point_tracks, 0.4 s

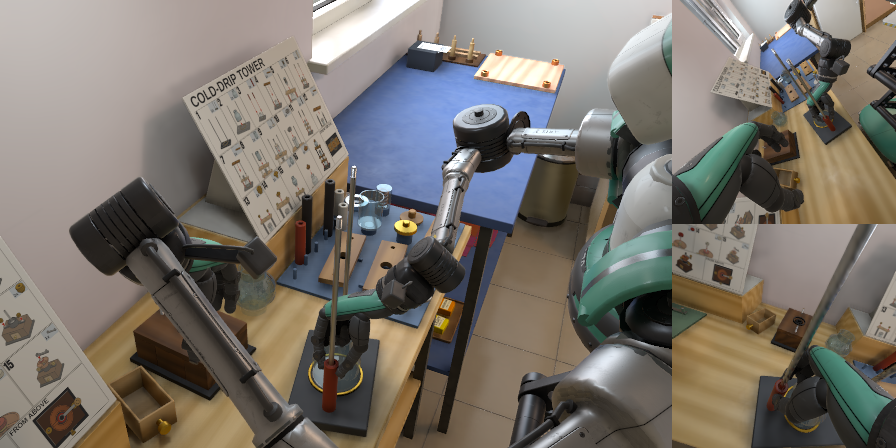R -4 210 902, -22 95 24, -87 -30 38, 6, tips 16 33 124, 16 63 125, 7 45 62, -10 43 56, -22 42 51. L -138 111 665, -4 83 55, -19 53 -82, 66, tips 15 -6 124, 24 -86 125, 6 -87 126, -10 -40 66, -21 -39 60. Base. Camera 1565, 4 -83 -55
0: (350.8, 290.1, 0.873)
1: (339.9, 367.7, 0.897)
2: (324.7, 360.9, 0.907)
3: (0.016, 0.033, 0.124)
4: (0.016, 0.063, 0.125)
5: (0.007, 0.045, 0.062)
6: (-0.010, 0.043, 0.056)
7: (-0.022, 0.042, 0.051)
10: (200.4, 233.6, 0.599)
11: (193.9, 351.4, 0.630)
12: (222.5, 299.1, 0.700)
13: (0.015, -0.006, 0.124)
14: (0.024, -0.086, 0.125)
15: (0.006, -0.087, 0.126)
16: (-0.010, -0.040, 0.066)
17: (-0.021, -0.039, 0.060)
base: (0.000, 0.000, 0.000)

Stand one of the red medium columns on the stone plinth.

0: (351.4, 288.5, 0.874)
1: (342.0, 366.7, 0.896)
2: (324.2, 358.7, 0.908)
3: (0.016, 0.031, 0.124)
4: (0.015, 0.067, 0.125)
10: (200.7, 233.6, 0.599)
11: (194.1, 351.4, 0.630)
12: (222.7, 299.1, 0.700)
14: (0.024, -0.087, 0.125)
